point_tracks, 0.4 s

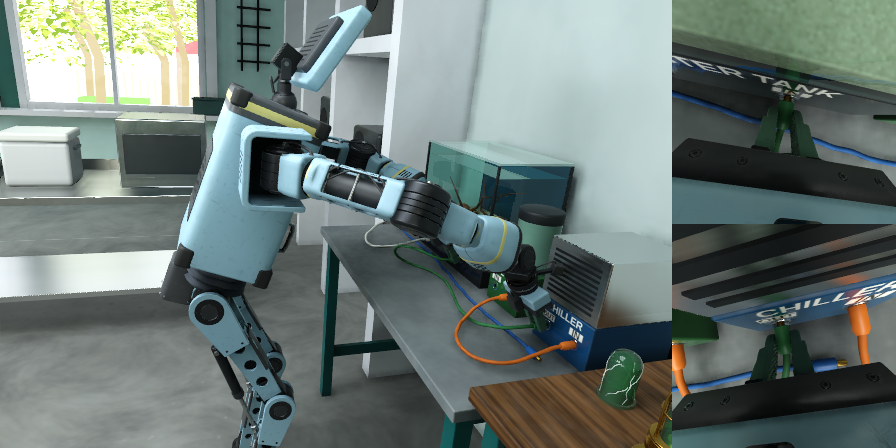R 495 244 1138, 44 80 41, 27 32 -91, 18. L 384 111 1515, 43 81 41, 26 33 -91, 18. Base. Camera 1415, 6 -95 -31
0: (523.6, 285.9, 1.089)
1: (531.9, 318.6, 1.155)
2: (542.0, 326.4, 1.121)
10: (440.4, 227.6, 1.466)
11: (455.5, 259.3, 1.498)
12: (449.9, 254.8, 1.532)
base: (0.000, 0.000, 0.000)

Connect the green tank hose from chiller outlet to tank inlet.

0: (530.2, 285.5, 1.094)
1: (540.6, 319.6, 1.152)
2: (546.2, 323.9, 1.133)
10: (445.4, 227.7, 1.472)
11: (459.2, 258.1, 1.512)
12: (456.1, 255.7, 1.530)
